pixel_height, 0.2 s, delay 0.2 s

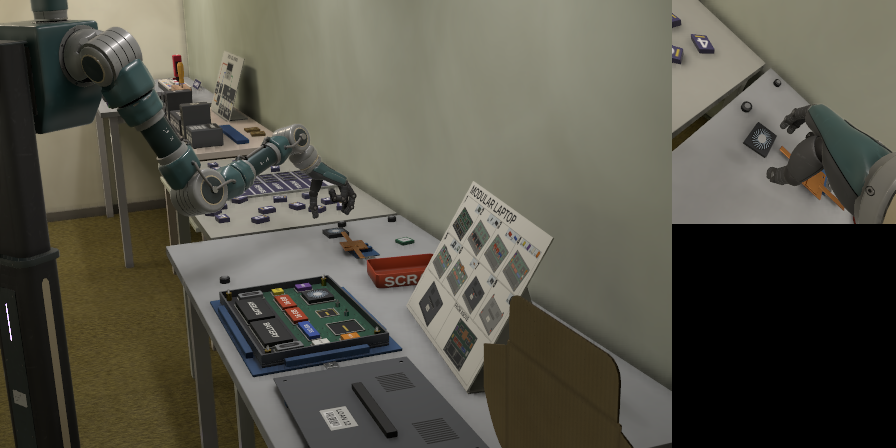R -42 632 2298, -1 100 0, 91 1 41, 66, tips 15 6 124, 24 88 125, 6 88 125, -10 41 65, -21 39 59. Base. Camera 704, -1 28 96, 100 4 0

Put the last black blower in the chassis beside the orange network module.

R326214052500507499501t500500500i500500500m500500500r500500500l500500500 B500500500
